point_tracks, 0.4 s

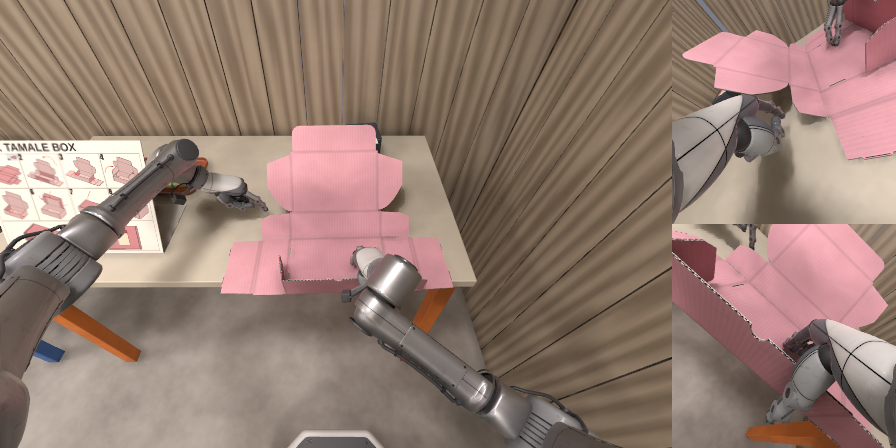R 66 145 752, -1 62 78, -20 -77 61, 102, tips 9 -6 133, 25 111 135, 7 113 135, -11 113 131. L -276 -34 869, 9 64 76, -94 31 -15, 0, tips 27 -85 102, 31 -119 131, 5 -44 70, -11 -40 63. Base. Head 0 49. Camera 1457, 0 -66 -75
0: (364.8, 254.6, 0.658)
1: (367.2, 302.4, 0.715)
2: (355.1, 259.7, 0.789)
3: (0.009, -0.006, 0.133)
4: (0.025, 0.111, 0.135)
5: (0.007, 0.113, 0.135)
6: (-0.011, 0.113, 0.131)
10: (225.7, 180.8, 0.778)
11: (237.4, 212.4, 0.868)
12: (244.2, 210.3, 0.871)
13: (0.027, -0.085, 0.102)
14: (0.031, -0.119, 0.131)
15: (0.005, -0.044, 0.070)
16: (-0.011, -0.040, 0.063)
base: (0.000, 0.000, 0.000)
head: (0.006, 0.852)

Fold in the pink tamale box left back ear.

0: (364.4, 256.1, 0.666)
1: (366.4, 302.1, 0.722)
2: (355.7, 265.5, 0.791)
4: (0.025, 0.114, 0.134)
5: (0.007, 0.101, 0.137)
10: (231.9, 197.2, 0.738)
11: (242.2, 228.7, 0.827)
12: (249.1, 225.9, 0.833)
14: (0.031, -0.120, 0.130)
15: (0.006, -0.043, 0.070)
16: (-0.011, -0.040, 0.064)
